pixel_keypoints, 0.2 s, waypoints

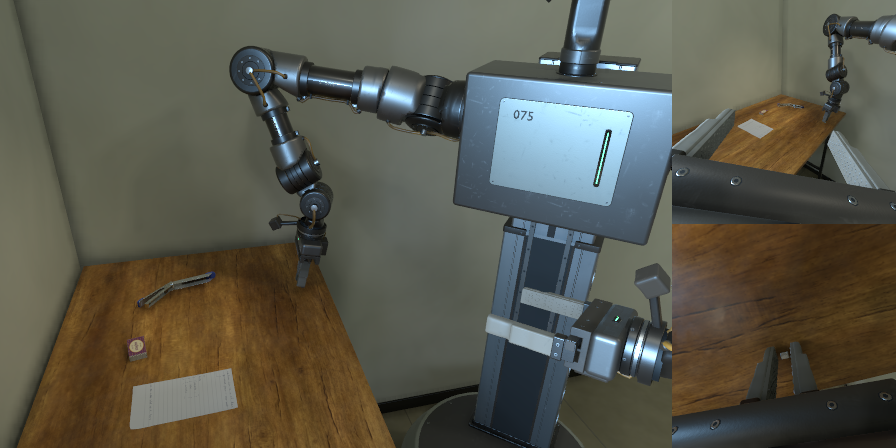R -86 133 1265, -20 90 40, -17 -43 89, 16. L 218 105 628, -79 -21 58, 61 -16 78, 110. Camera 698, 0 -90 -44

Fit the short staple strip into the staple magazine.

R473519501465590501463578501 L787678499
